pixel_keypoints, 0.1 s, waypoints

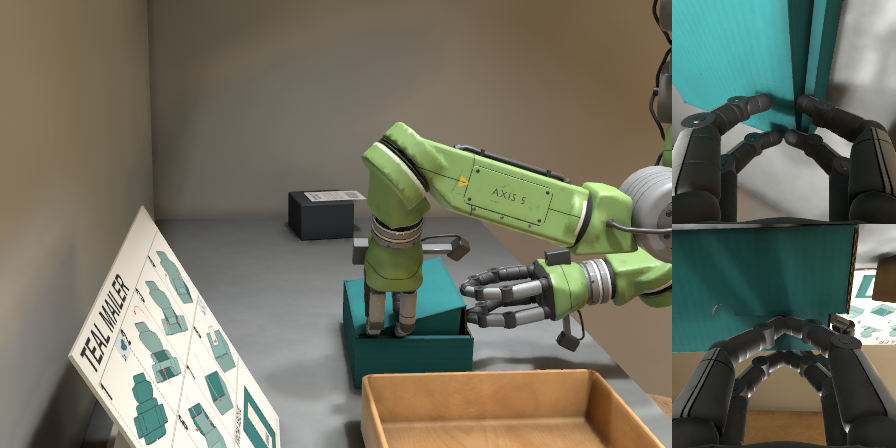R 181 104 1252, -99 16 -1, 5 26 -96, 0, tips 19 -3 146, 18 6 146, -18 5 146, -18 -5 146. L 64 121 1207, -4 74 67, 4 68 -74, 20, tips 18 18 143, 18 -19 143, -18 -8 141, -18 9 140. Base. Camera 517, 2 -97 -26

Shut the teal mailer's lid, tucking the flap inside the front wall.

R760558496669577496673584496t500526483i500463473m500464474r500536474 L554527527550661503547637505t500500502i500504501m500495504r500504504 B500500500
